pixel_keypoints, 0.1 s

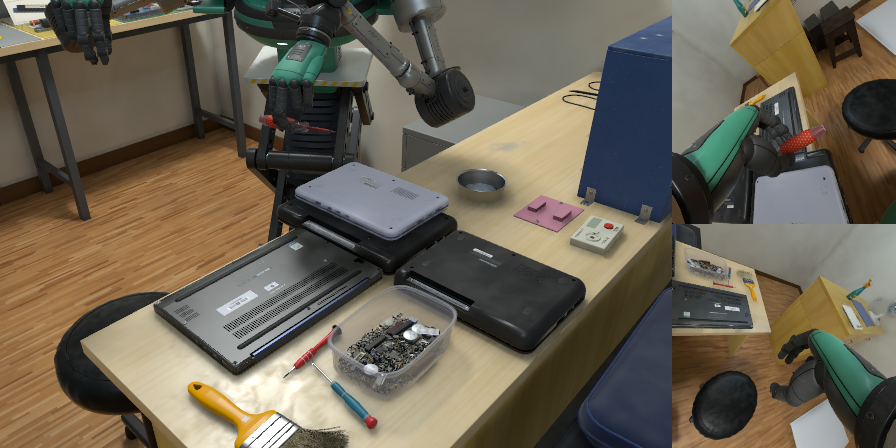R -381 -281 985, 2 86 51, 9 51 -86, 40, tips 15 19 124, 24 74 125, 6 74 125, -10 41 66, -22 39 60. L -79 -179 1057, 0 87 50, 49 -44 75, 16, tips 15 -30 124, 23 -61 126, 7 -60 125, -10 -43 56, -22 -42 51. Base. Camera 584, -2 -86 -51

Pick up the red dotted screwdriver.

R249134500271236502261251498t500500500i500500500m500500500r500500499l500500500 L449244499456344494449350505t503481494i498511496m499507497r500500500l501500500 B500504511
